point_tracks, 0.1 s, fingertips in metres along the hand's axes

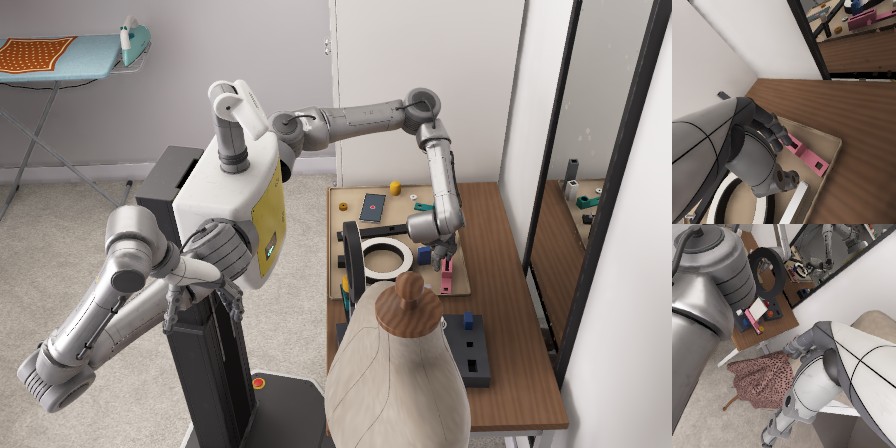R -246 168 1263, -5 88 48, 88 -19 43, 104, tips 9 -10 133, 25 112 135, 7 113 135, -11 113 131. L 300 106 1973, 4 76 65, -53 57 -63, 36, tips 14 -25 134, 25 -77 135, 7 -77 135, -11 -44 71. Base. Camera 1515, -4 -76 -65
0: (196.0, 259.4, 1.206)
1: (165.6, 324.3, 1.236)
2: (231.5, 307.5, 1.290)
3 thumb: (0.009, -0.010, 0.133)
4 index: (0.025, 0.112, 0.135)
5 middle: (0.007, 0.113, 0.135)
6 ring: (-0.011, 0.113, 0.131)
10: (443.9, 228.6, 1.895)
11: (436.8, 266.5, 1.955)
12: (445.3, 254.6, 1.991)
13 thumb: (0.014, -0.025, 0.134)
14 index: (0.025, -0.077, 0.135)
15 middle: (0.007, -0.077, 0.135)
16 ring: (-0.011, -0.044, 0.071)
base: (0.000, 0.000, 0.000)

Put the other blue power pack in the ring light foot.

0: (196.0, 259.2, 1.206)
1: (165.5, 324.1, 1.236)
2: (231.4, 307.3, 1.290)
10: (439.4, 222.7, 1.914)
11: (433.9, 260.8, 1.974)
12: (439.5, 248.1, 2.012)
13 thumb: (0.015, -0.024, 0.134)
